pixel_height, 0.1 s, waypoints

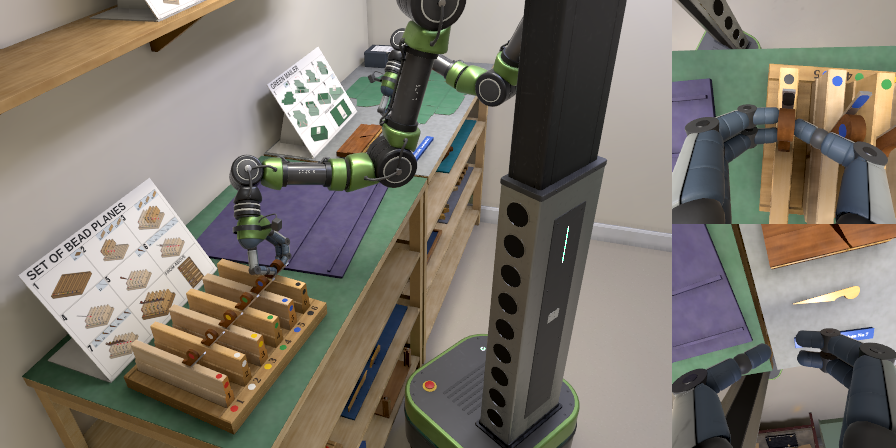R 112 798 1814, -11 99 6, 49 0 87, 24, tips 0 -21 129, 12 20 130, -12 20 130. L -197 839 1079, 40 90 -16, -48 6 -88, 10, tips 0 16 130, 12 -12 130, -12 -11 130. Base. Camera 972, -4 55 83, 100 8 0

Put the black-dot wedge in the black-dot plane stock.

R387115173500500500499t500500500i500500499m500499500 L277270131500500500490t500497499i500502499m500502499 B500499499
